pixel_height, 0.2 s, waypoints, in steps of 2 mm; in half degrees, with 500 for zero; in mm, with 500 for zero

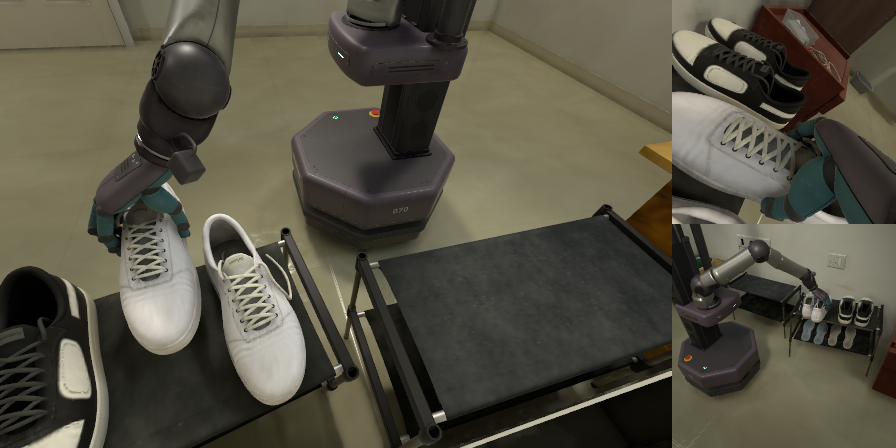R -249 363 288, 0 100 0, -92 0 -40, 67, tips 15 7 125, 21 89 125, 4 89 125, -13 87 122, -27 88 109. Camera 825, 4 74 67, 100 -5 0

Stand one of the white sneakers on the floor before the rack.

R148206232500504500485t500530496i500483499m500492499r500494500l500500500
